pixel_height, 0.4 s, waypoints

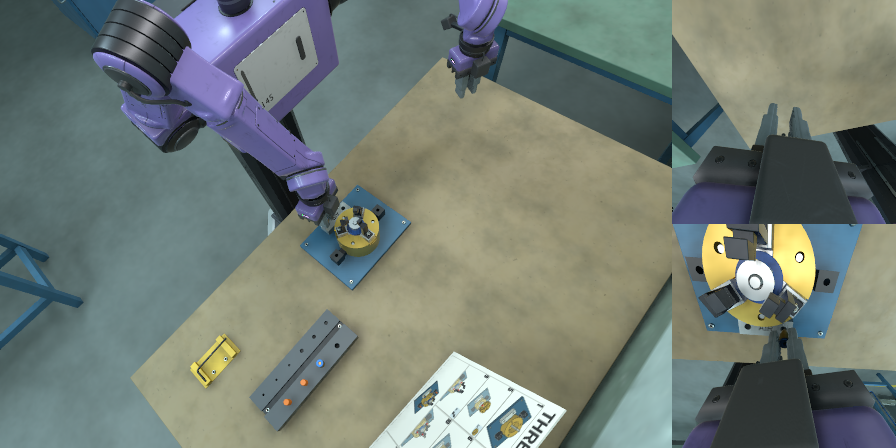R -152 829 401, 0 100 0, -45 0 -89, 14. L 201 767 694, 0 100 0, -93 0 -36, 20. Base. Camera 898, -14 90 42, 99 15 0

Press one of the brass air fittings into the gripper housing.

R325218068500500500487 L465088131 B500500500
